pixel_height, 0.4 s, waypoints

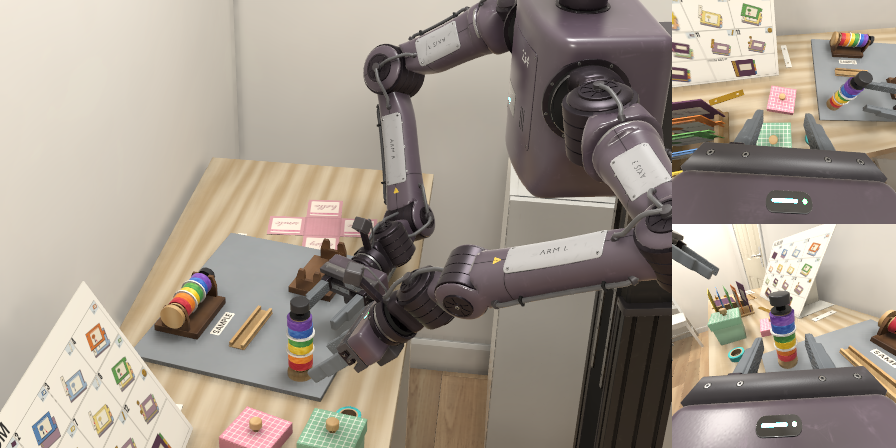R -18 1070 1531, -60 18 -78, -79 2 61, 59. L -5 980 1289, -65 71 27, 39 0 92, 58. Base. Camera 1171, 0 50 86, 100 -1 0

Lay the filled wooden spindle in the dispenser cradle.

R320321086501500503500 L326359190 B500500500
